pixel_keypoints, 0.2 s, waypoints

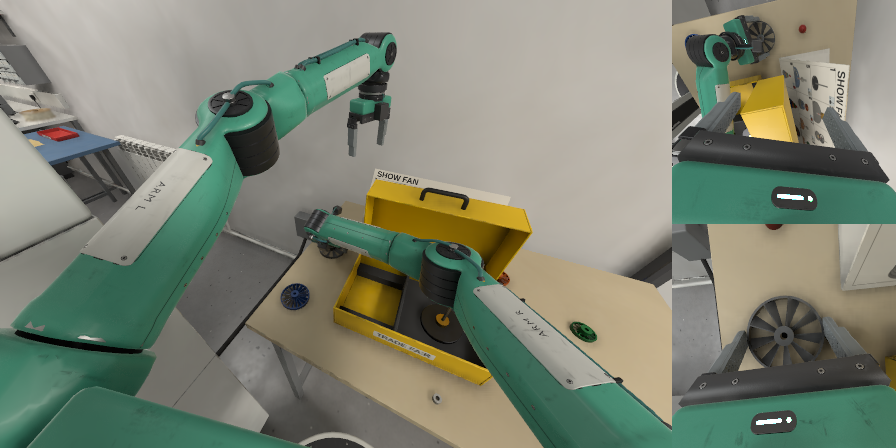R -14 85 856, 17 40 90, 93 24 -29, 99. L 88 -221 632, 0 77 64, 73 -44 53, 110. Base. Camera 629, 0 -77 -64

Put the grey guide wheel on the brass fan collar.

R488505420481518430509530431 L534311501544374501514392501 B500500500
